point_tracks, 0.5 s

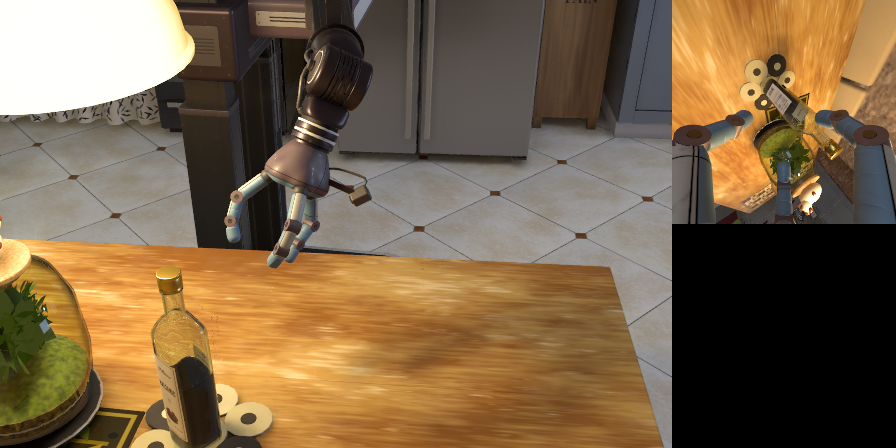R -93 32 1090, -39 91 9, -60 -18 -78, 80, tips 0 -48 147, 41 24 147, -41 24 146. Camera 867, -2 -85 -52
0: (301.1, 164.7, 1.079)
1: (290.1, 252.1, 1.129)
2: (241.1, 240.4, 1.051)
3: (0.000, -0.048, 0.147)
4: (0.041, 0.024, 0.147)
5: (-0.041, 0.024, 0.146)

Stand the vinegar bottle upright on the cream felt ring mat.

0: (306.3, 163.3, 1.082)
1: (294.7, 250.6, 1.132)
2: (246.6, 238.7, 1.053)
4: (0.042, 0.024, 0.147)
